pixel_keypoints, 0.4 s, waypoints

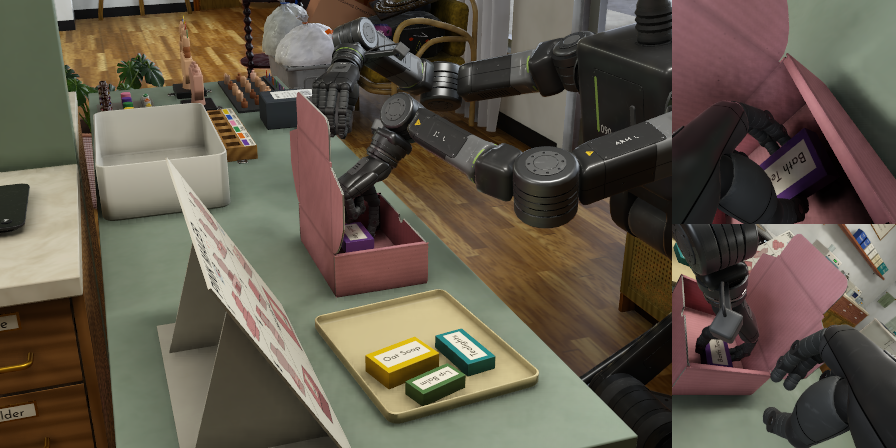R 8 -177 1607, -8 100 3, -27 1 -96, 25, tips 15 27 124, 24 66 126, 6 67 125, -10 40 67, -21 39 59. L 30 16 1501, 7 97 25, 96 -13 24, 47, tips 14 -16 124, 23 -78 125, 6 -78 125, -11 -43 56, -22 -42 51. Base. Camera 636, -3 -92 -39

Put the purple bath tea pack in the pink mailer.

R508265500506361502500358499t500500500i500500500m500500500r500500500l500500500 L512422504530518503502523505t500488498i500505499m500505499r500500500l500500500 B500500500
